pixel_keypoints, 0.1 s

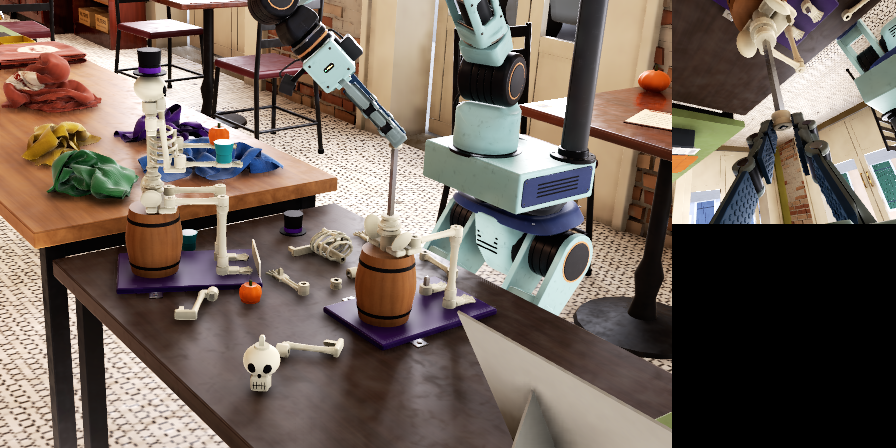R 91 -149 1517, 67 69 27, 0 -36 93, 20. Base. Camera 741, 4 -93 -36

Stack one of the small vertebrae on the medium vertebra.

R505286502555370509554365496 B500500500
